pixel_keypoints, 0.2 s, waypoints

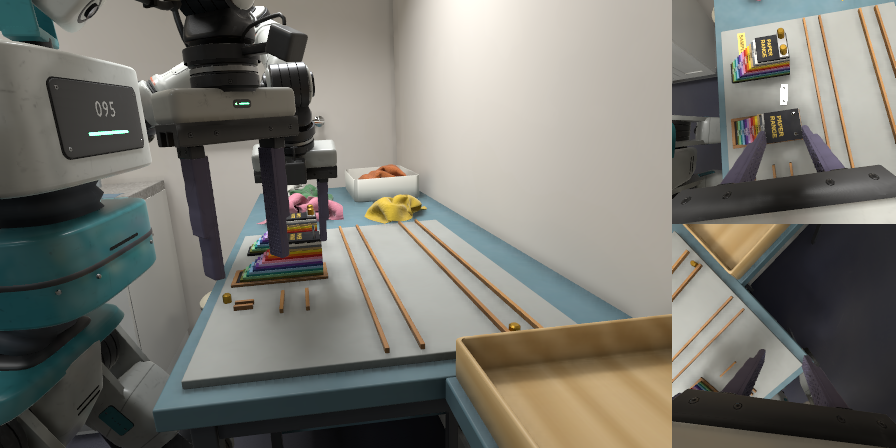R -92 32 431, 7 96 26, -72 23 -66, 68. L -61 18 728, 2 83 56, 99 -8 7, 65. Base. Camera 294, -7 -96 -26

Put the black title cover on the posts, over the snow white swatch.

R397372500 L460424500492511501437517500 B500500500
